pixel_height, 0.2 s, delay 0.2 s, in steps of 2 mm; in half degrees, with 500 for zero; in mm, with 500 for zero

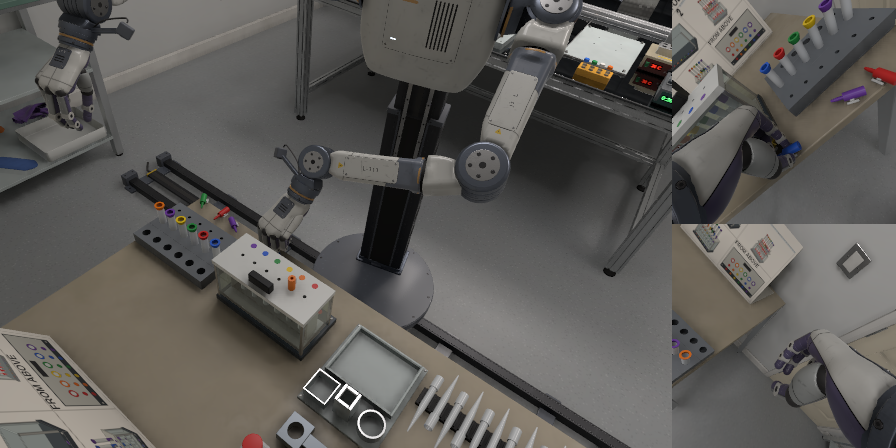R -465 550 798, 0 100 -1, -37 -1 -93, 16, tips 15 31 125, 24 62 125, 6 62 125, -10 41 66, -21 39 59. L -68 778 694, 0 100 0, 71 1 71, 0, tips 15 -37 124, 16 -61 126, 7 -44 69, -10 -40 61, -21 -40 55. Camera 1593, 6 71 70, 100 -9 0

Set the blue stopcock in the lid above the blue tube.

R086118530498496498510t500495500i500505500m501505500r500500500l500500500 L273236425508500503499t501491497i502511497m500500498r500499499l500499499
